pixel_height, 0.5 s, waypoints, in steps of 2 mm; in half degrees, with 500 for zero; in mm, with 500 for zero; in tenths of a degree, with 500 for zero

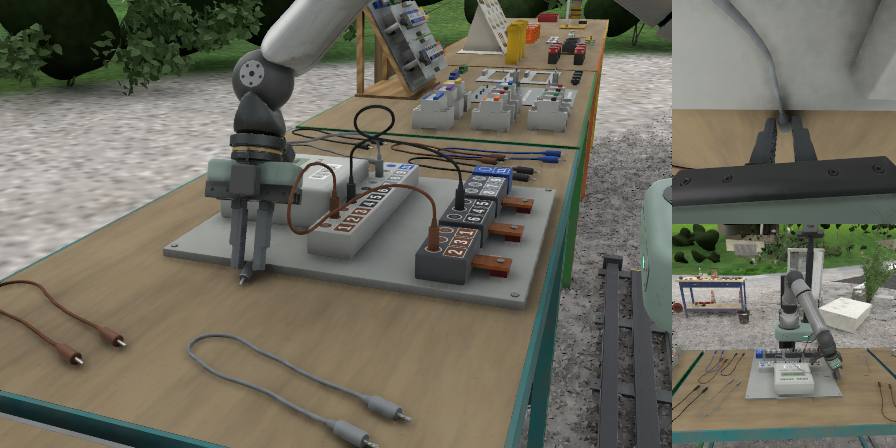R -112 347 803, -9 92 -38, 97 0 -23, 17. Base. Camera 1170, 0 35 94, 100 1 0

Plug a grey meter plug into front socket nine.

R247259412500499500483
